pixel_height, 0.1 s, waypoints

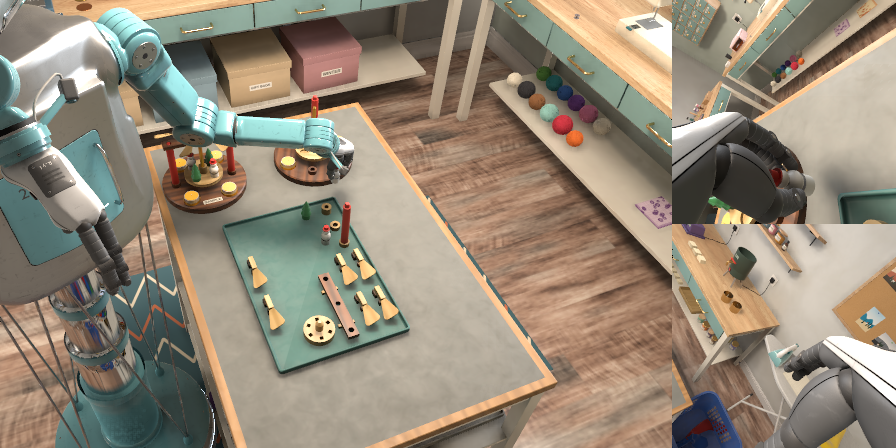R -266 593 500, 0 100 0, 71 0 -71, 96, tips 15 -12 123, 21 106 124, 4 106 125. L 48 1115 1231, -14 99 10, -58 0 -81, 18, tips 15 -31 124, 24 -64 125, 7 -63 125. Base. Camera 1208, 3 73 68, 100 -4 0

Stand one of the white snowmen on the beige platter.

R091251614501499501500 L342141108500463500485t501496499i500502499m500502499 B500500500
